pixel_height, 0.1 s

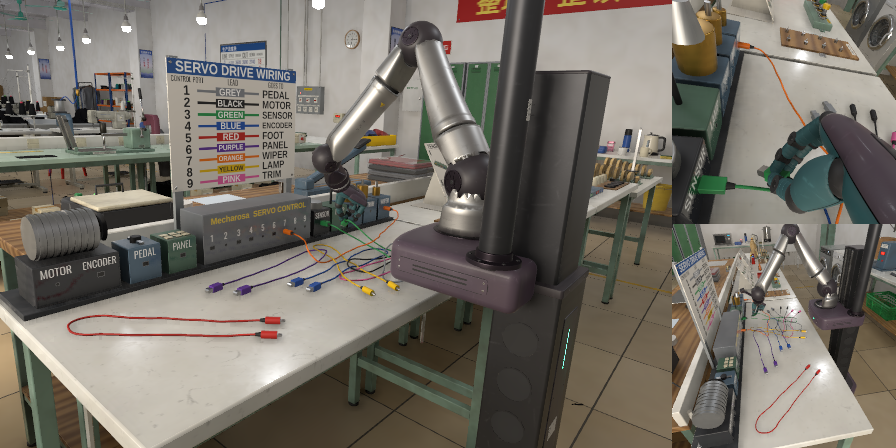R 39 321 1337, -18 93 33, 88 0 47, 2, tips 18 38 123, 22 50 123, 5 60 126, -11 43 56, -22 41 51. Base. Camera 403, 1 25 97, 100 -4 0

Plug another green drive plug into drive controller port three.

R327222083500490500498t496512495i500498499m500487494r500500500l501499500 B500500500
